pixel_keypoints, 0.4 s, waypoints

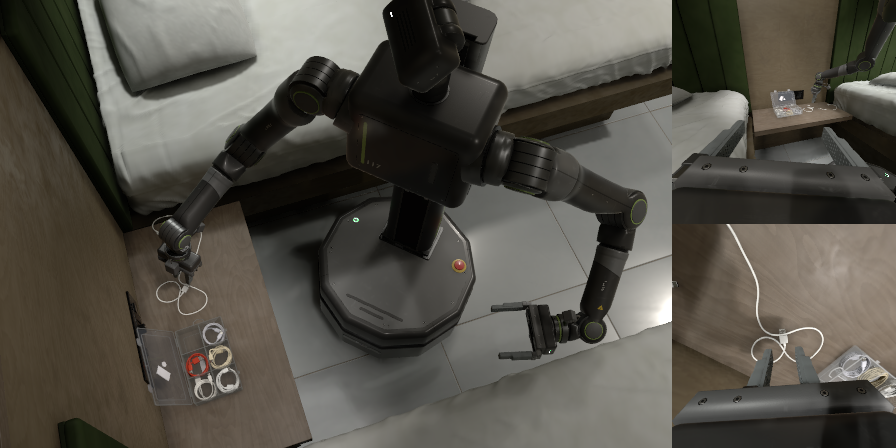R -430 147 1902, -9 58 81, 88 42 -20, 31. L 390 256 1612, -100 6 4, -3 -84 54, 110. Camera 1843, 1 -45 -89

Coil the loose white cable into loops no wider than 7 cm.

R347563527344591525359601526 L712655500658622500666697500
